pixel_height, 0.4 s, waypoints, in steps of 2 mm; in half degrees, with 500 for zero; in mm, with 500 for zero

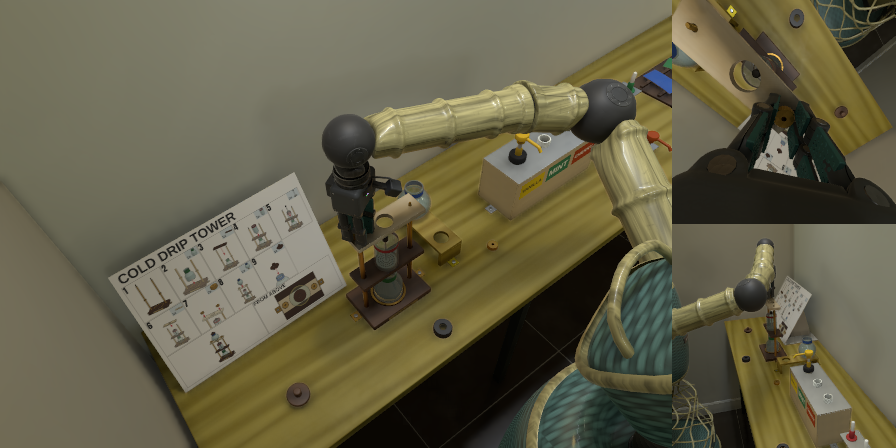R -41 816 649, 0 100 0, -43 0 -90, 22. Camera 1885, -8 77 63, 99 10 0

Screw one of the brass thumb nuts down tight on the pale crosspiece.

R356229535499589500490
